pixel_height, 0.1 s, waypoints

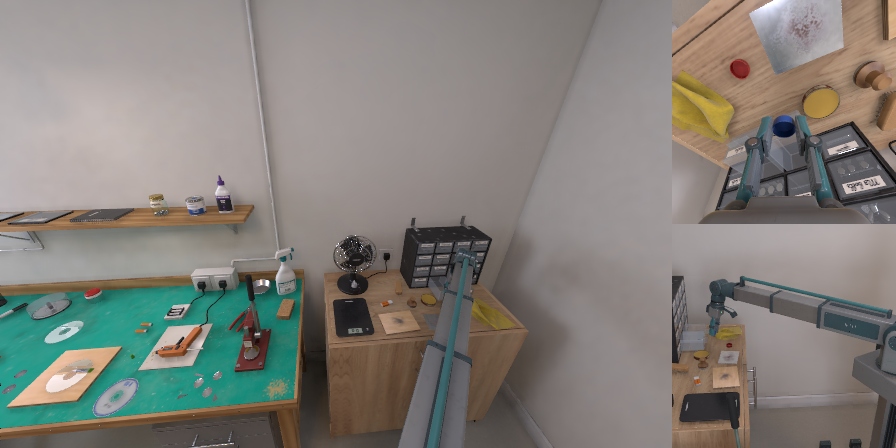R 544 752 827, 1 99 17, -94 -5 34, 28. Base. Camera 861, 0 43 90, 100 0 0

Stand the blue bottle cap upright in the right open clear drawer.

R452287119502524501494 B500500500
